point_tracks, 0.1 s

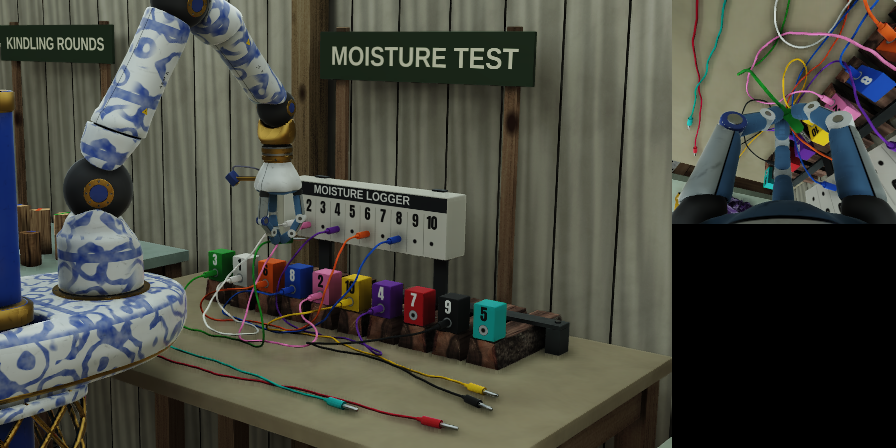R -110 26 1929, 1 98 17, 64 -14 76, 8, tips 0 -9 145, 14 10 146, -9 2 143. Base. Camera 1364, 1 -98 -18
0: (276.8, 175.0, 1.908)
1: (273.3, 237.5, 1.919)
2: (283.0, 235.4, 1.940)
3: (0.000, -0.009, 0.145)
4: (0.014, 0.010, 0.146)
5: (-0.009, 0.002, 0.143)
base: (0.000, 0.000, 0.000)

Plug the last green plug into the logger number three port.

0: (280.9, 168.2, 1.958)
1: (279.4, 228.9, 1.972)
2: (284.9, 227.1, 1.989)
3: (0.000, -0.003, 0.141)
4: (0.001, 0.001, 0.139)
5: (-0.001, 0.001, 0.139)
